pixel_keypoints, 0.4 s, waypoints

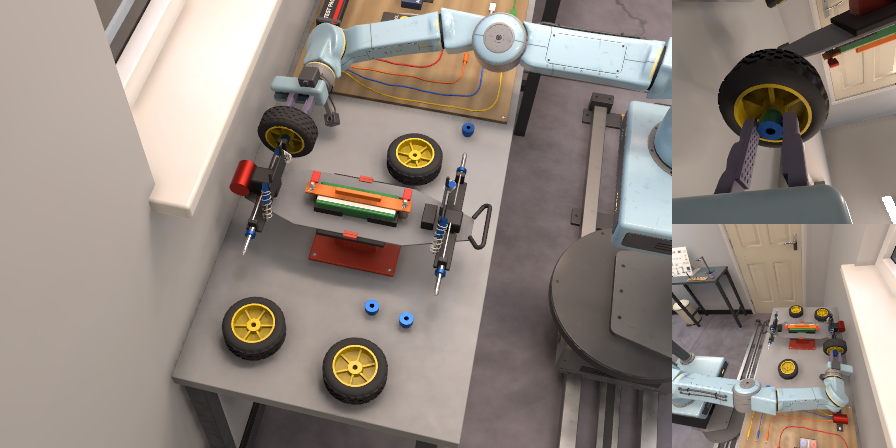R -68 -196 1541, -30 79 -53, 94 14 -32, 24. Base. Camera 1301, -2 -55 -83

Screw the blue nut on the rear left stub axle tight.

R483273498454340499470340498 B500500500
